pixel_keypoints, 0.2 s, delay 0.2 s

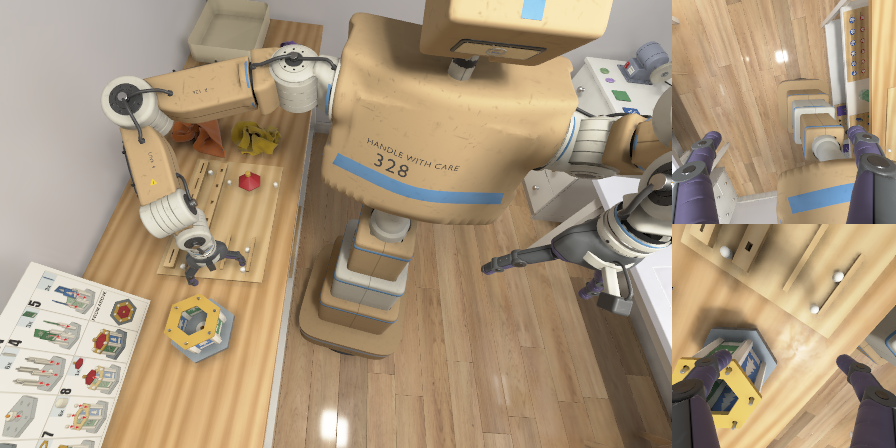R -310 127 848, -8 50 86, 89 -36 29, 110, tips 0 -63 146, 0 63 147. L 309 86 489, -8 49 87, -97 -24 5, 126, tips 0 75 146, 0 -74 147. Base. Camera 972, 8 -50 -86

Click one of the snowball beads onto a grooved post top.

R385536584384586568405540580t500509500i500483500 L763530500653564500748600500 B500500500
